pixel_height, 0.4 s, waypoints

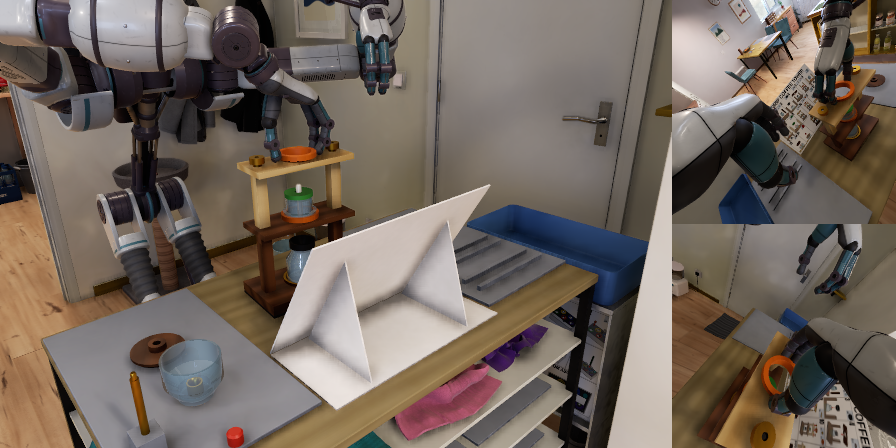R -89 263 1058, 1 100 1, 80 -2 60, 72, tips 21 12 153, 30 105 155, 6 103 154. L 77 165 1234, 0 100 0, -17 0 99, 59, tips 21 -18 153, 34 -98 154, 9 -98 154. Base. Camera 588, -1 38 93, 100 3 0

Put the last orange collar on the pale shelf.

R294145328500500499485t500517498i500489500m500494499 L372082423500500500501t500500500i500500500m500500500 B500500500
